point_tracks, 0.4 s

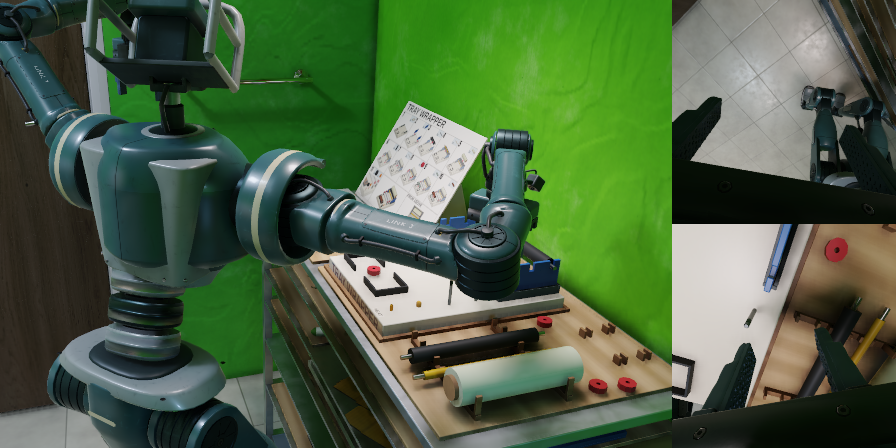R 287 66 1202, -2 93 38, 79 25 -57, 56. L -456 -307 1568, -3 93 37, 86 21 -46, 110. Base. Camera 640, 3 -93 -37
0: (503.6, 196.9, 1.157)
1: (476.5, 254.2, 1.223)
2: (515.5, 266.1, 1.180)
10: (135.3, 38.3, 1.523)
11: (160.3, 94.7, 1.538)
12: (119.8, 88.0, 1.598)
base: (0.000, 0.000, 0.000)

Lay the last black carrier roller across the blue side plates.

0: (496.3, 212.0, 1.106)
1: (471.8, 269.2, 1.179)
2: (504.6, 286.1, 1.122)
10: (135.4, 38.4, 1.523)
11: (160.3, 94.7, 1.538)
12: (119.8, 88.0, 1.598)
